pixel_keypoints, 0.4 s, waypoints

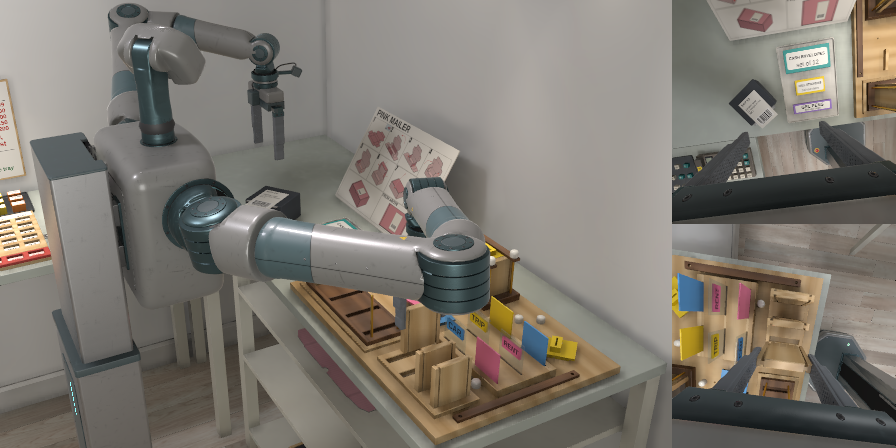R 168 181 1605, 1 89 45, -89 22 -41, 83. L -178 -205 2142, 1 90 45, 46 39 -80, 128. Base. Camera 1040, -1 -89 -45

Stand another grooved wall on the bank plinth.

R566483517584555515545571517 L430318500443397500421370500 B500500500
